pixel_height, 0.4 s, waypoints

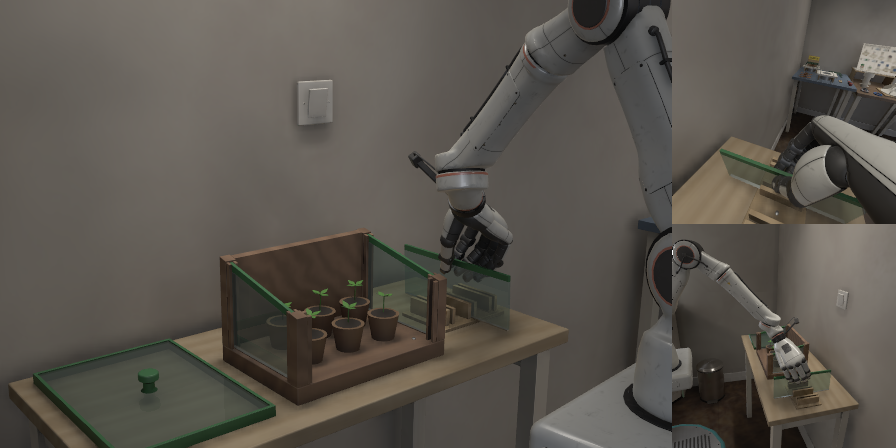R 230 468 1557, -29 89 36, 77 0 63, 2, tips 21 54 177, 29 76 178, 6 77 178, -18 77 173, -39 76 155. Base. Camera 575, 0 24 97, 100 0 0

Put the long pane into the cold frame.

R451253127500500500498t501515495i499492497m500496498r501496499l500499500 B500500500
